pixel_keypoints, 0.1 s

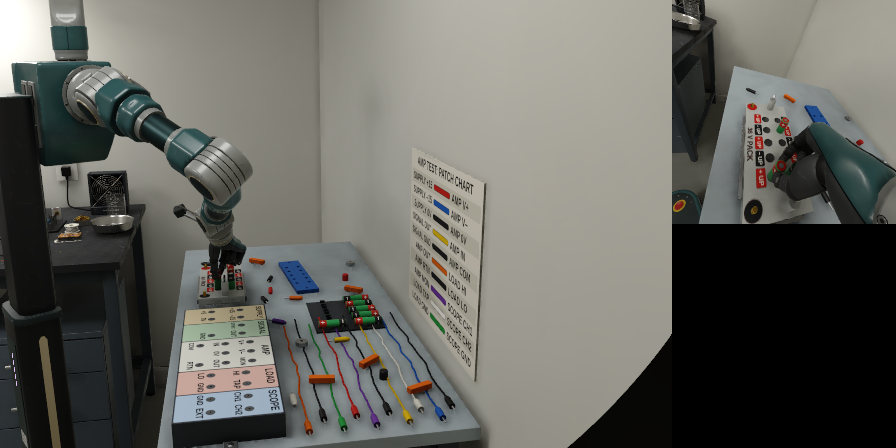R -301 123 1701, -22 90 37, 34 -29 90, 5, tips 15 33 124, 15 61 125, 7 45 63, -10 42 56, -22 42 51. Base. Camera 627, -1 -97 -26

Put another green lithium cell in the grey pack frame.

R390511501381575503385572499t502514495i502486495r500500501l500500500
